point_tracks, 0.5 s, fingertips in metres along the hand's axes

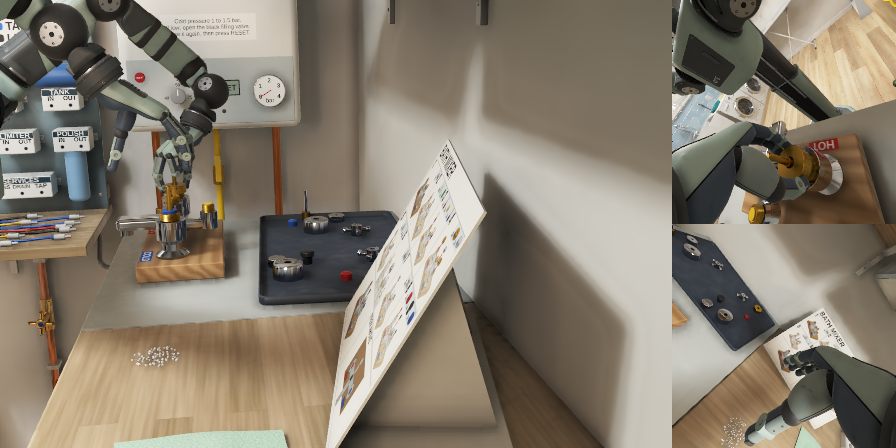R -253 -82 1034, 2 97 26, 99 -6 14, 81, tips 13 -10 103, 18 89 104, 3 90 105, -11 90 102. L -318 -76 1505, 3 96 27, 68 -22 70, 36, tips 13 -15 104, 20 -64 105, 5 -63 105, -8 -36 46. Base. Camera 433, -2 -97 -26
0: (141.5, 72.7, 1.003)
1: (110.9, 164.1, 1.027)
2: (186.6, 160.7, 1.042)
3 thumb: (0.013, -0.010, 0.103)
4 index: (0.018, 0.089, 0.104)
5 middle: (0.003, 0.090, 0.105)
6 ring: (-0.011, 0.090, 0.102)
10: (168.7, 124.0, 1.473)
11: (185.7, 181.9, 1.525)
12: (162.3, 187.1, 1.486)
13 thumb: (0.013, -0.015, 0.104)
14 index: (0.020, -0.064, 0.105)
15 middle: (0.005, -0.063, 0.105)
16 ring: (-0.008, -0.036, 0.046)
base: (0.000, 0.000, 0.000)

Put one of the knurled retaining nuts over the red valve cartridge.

0: (141.6, 72.9, 1.003)
1: (111.1, 164.4, 1.026)
2: (186.8, 161.0, 1.041)
10: (169.0, 124.2, 1.472)
11: (187.2, 182.2, 1.524)
12: (160.7, 187.4, 1.485)
13 thumb: (0.013, -0.012, 0.105)
14 index: (0.020, -0.065, 0.105)
15 middle: (0.005, -0.064, 0.105)
16 ring: (-0.008, -0.036, 0.047)
